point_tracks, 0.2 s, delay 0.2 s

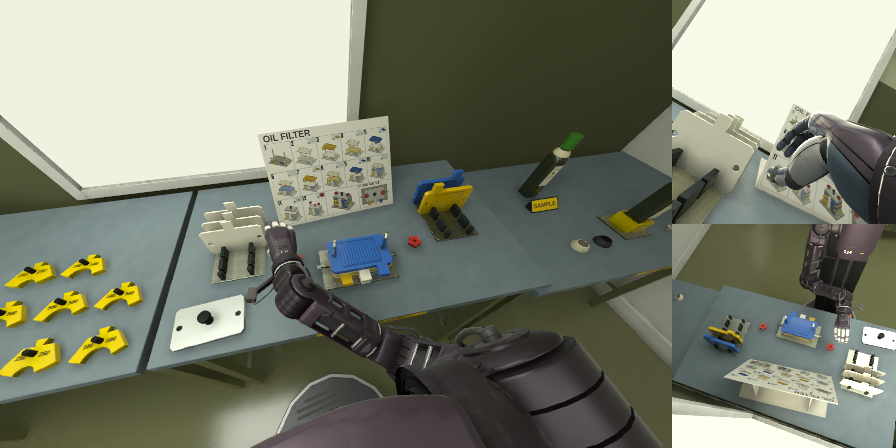R -164 40 567, -39 1 92, -13 -99 -5, 23, tips 13 22 105, 18 57 105, 3 57 105, -11 57 102, -23 59 92. Base. Head -20 50. Camera 601, 0 -64 -77
0: (277.4, 242.0, 0.456)
1: (271.3, 247.0, 0.568)
2: (268.9, 230.2, 0.566)
3: (0.013, 0.022, 0.105)
4: (0.018, 0.057, 0.105)
5: (0.003, 0.057, 0.105)
6: (-0.011, 0.057, 0.102)
7: (-0.023, 0.059, 0.092)
base: (0.000, 0.000, 0.000)
head: (-0.351, 0.873)

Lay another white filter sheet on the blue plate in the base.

0: (234.9, 208.4, 0.480)
1: (235.1, 233.6, 0.578)
2: (234.1, 217.8, 0.590)
5: (0.003, 0.058, 0.105)
6: (-0.011, 0.058, 0.102)
